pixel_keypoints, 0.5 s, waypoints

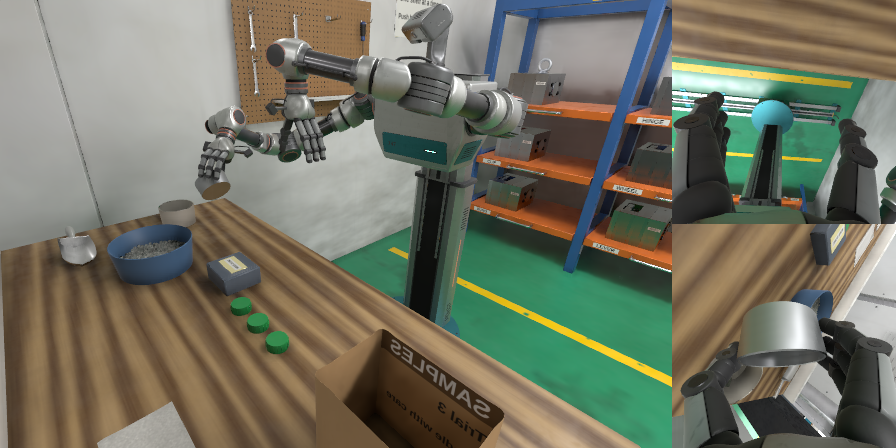R -374 -130 1068, -13 92 -38, 12 -36 -92, 88, tips 0 -56 145, 23 46 147, 0 49 146, -23 46 147. L -103 -200 961, -1 91 42, -68 -31 66, 126, tips 0 76 145, 23 -74 147, 0 -74 147, -23 -74 147. Base. Camera 481, 1 -91 -42

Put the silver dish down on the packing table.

R403404489385457503393456524t500514501i500492500m500489500r500492500 L460321500
